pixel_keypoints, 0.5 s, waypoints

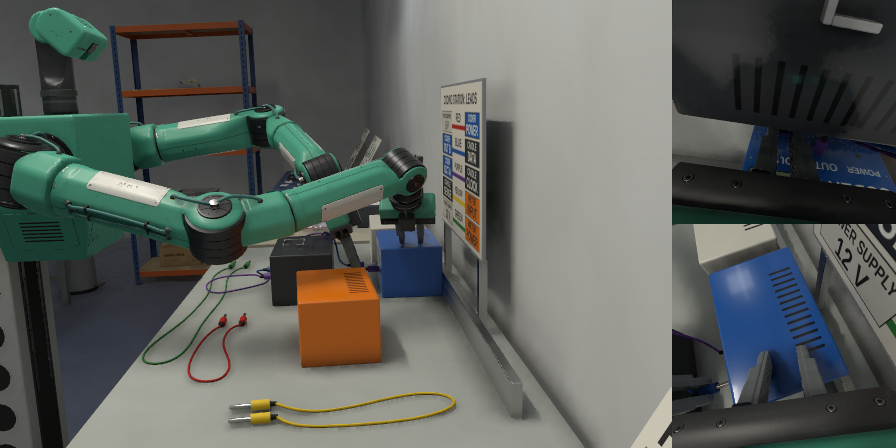R 162 28 1366, 17 62 77, 98 -1 -20, 28. L 41 83 1388, 35 92 16, 2 -18 98, 13. Base. Camera 1210, -4 -98 -18

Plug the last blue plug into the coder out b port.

R569475504561528503586528502 L500497503520571499520574507
